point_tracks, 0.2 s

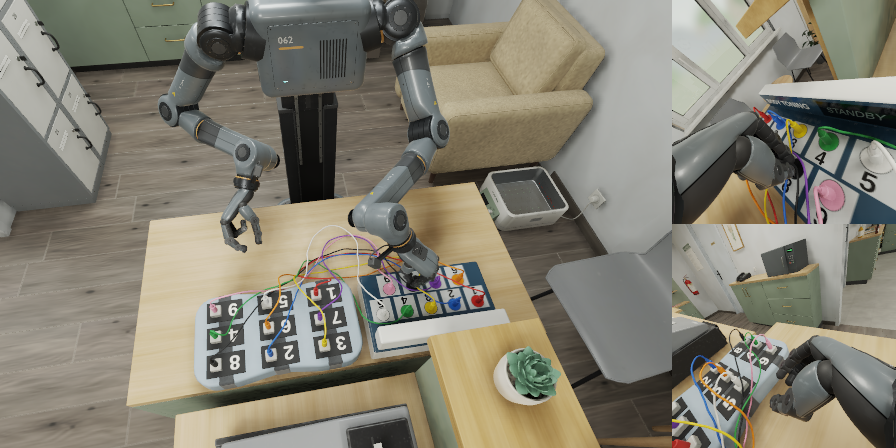R -218 48 916, 42 88 22, -88 46 -14, 24, tips 17 27 124, 25 67 124, 6 67 125, -13 40 67. L 196 141 911, -2 54 84, -93 -32 18, 1, tips 16 -37 124, 24 -52 125, 6 -56 126, -14 -43 57. Base. Camera 945, 3 -54 -84
0: (225.8, 199.4, 0.890)
1: (256.7, 237.8, 0.919)
2: (241.0, 245.8, 0.913)
3: (0.017, 0.027, 0.124)
4: (0.025, 0.067, 0.124)
5: (0.006, 0.067, 0.125)
6: (-0.013, 0.040, 0.067)
10: (424.0, 257.3, 0.810)
11: (409.0, 277.6, 0.913)
12: (417.0, 280.5, 0.910)
13: (0.016, -0.037, 0.124)
14: (0.024, -0.052, 0.125)
15: (0.006, -0.056, 0.126)
16: (-0.014, -0.043, 0.057)
base: (0.000, 0.000, 0.000)

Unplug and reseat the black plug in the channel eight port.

10: (423.8, 257.4, 0.810)
11: (409.0, 277.8, 0.913)
12: (416.7, 280.5, 0.910)
13: (0.020, -0.065, 0.112)
14: (0.023, -0.037, 0.118)
15: (0.006, -0.039, 0.118)
16: (-0.013, -0.042, 0.056)
